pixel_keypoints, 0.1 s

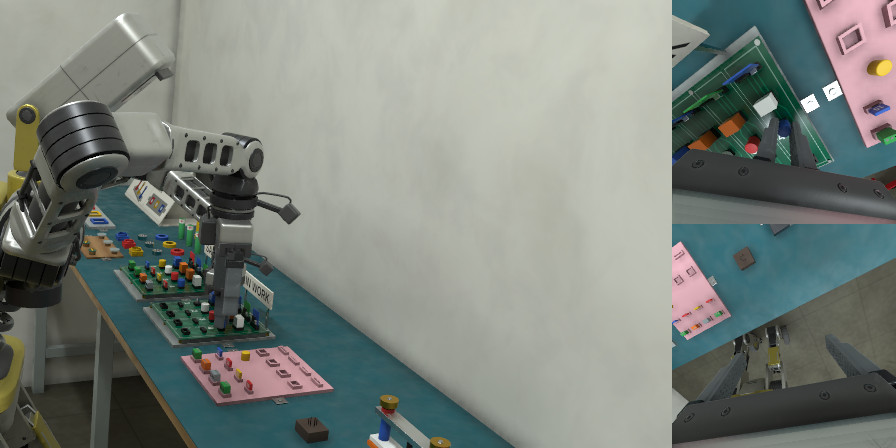R -166 103 1232, -12 96 24, 26 26 -93, 110. L -248 209 1785, -12 96 24, -28 20 -94, 17. Base. Camera 695, 12 -96 -24

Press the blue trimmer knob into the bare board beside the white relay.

R396486500 L389574502382653507386649498 B500500500
